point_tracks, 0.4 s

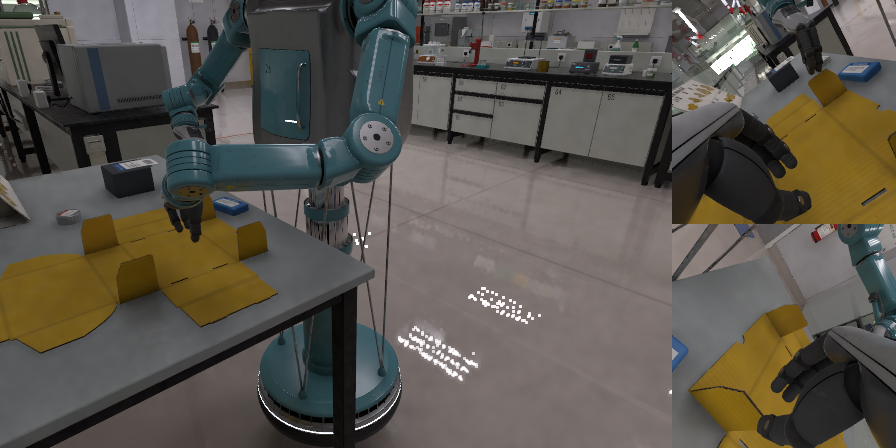R -343 -99 1076, -16 98 15, 66 21 -72, 25, tips 15 27 124, 21 67 126, 4 67 126. L -275 10 824, -5 76 64, 64 52 -56, 25, tips 15 -27 125, 21 -67 126, 4 -67 126. Base. Camera 1247, -1 -91 -41
0: (200.1, 132.9, 1.058)
1: (190.6, 181.0, 1.092)
2: (198.7, 183.8, 1.059)
3: (0.015, 0.027, 0.124)
4: (0.021, 0.067, 0.126)
5: (0.004, 0.067, 0.126)
10: (177.0, 175.0, 0.747)
11: (193.9, 234.9, 0.811)
12: (182.8, 222.1, 0.837)
13: (0.015, -0.027, 0.125)
14: (0.021, -0.067, 0.126)
15: (0.004, -0.067, 0.126)
base: (0.000, 0.000, 0.000)

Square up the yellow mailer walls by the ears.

0: (204.2, 133.9, 1.055)
1: (189.9, 180.1, 1.091)
2: (197.9, 184.6, 1.059)
3: (0.015, 0.026, 0.124)
10: (119.6, 181.9, 0.713)
11: (151.6, 246.1, 0.764)
12: (142.2, 236.4, 0.795)
13: (0.016, -0.026, 0.125)
15: (0.004, -0.067, 0.125)
